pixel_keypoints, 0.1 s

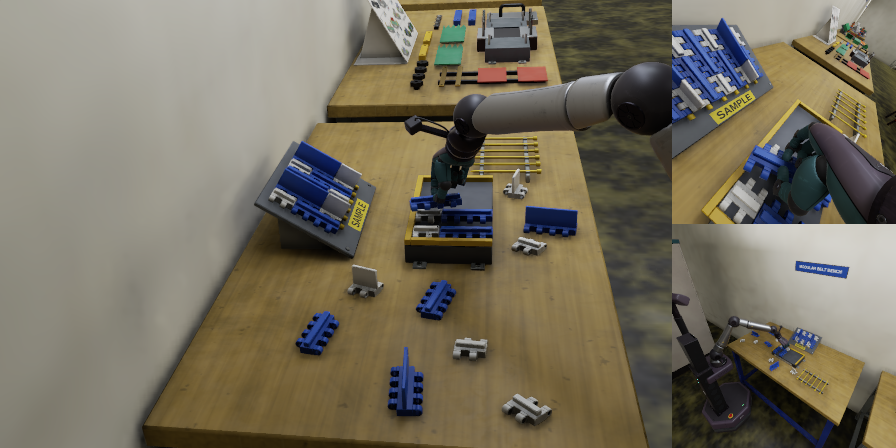R 198 -45 1554, -14 91 38, -1 -38 92, 1, tips 18 35 106, 19 57 108, 7 45 64, -10 42 57, -22 42 52. Base. Camera 766, -8 -89 -45

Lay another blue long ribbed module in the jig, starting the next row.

R617370529605454532605451528t501503499i501496498m500500500r500500500l501500500 B500500500
